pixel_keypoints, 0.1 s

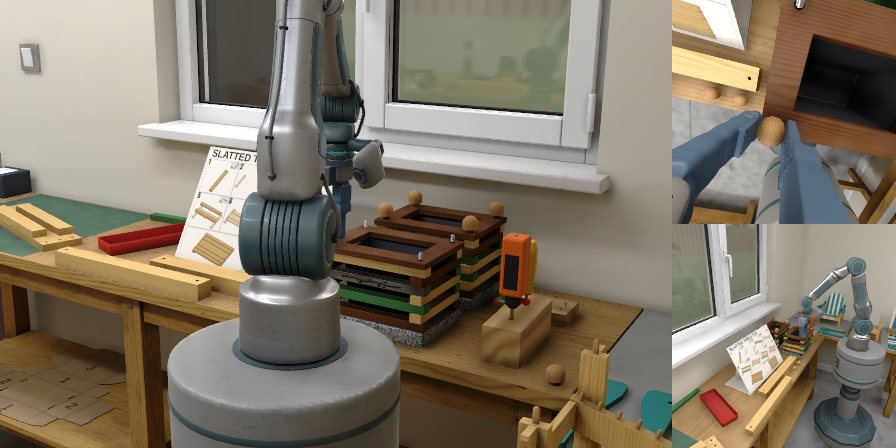R 1 15 1662, -1 97 25, 80 16 -57, 30. Base. Camera 647, 0 -96 -27

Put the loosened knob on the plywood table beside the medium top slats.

R500419501491508498509513504
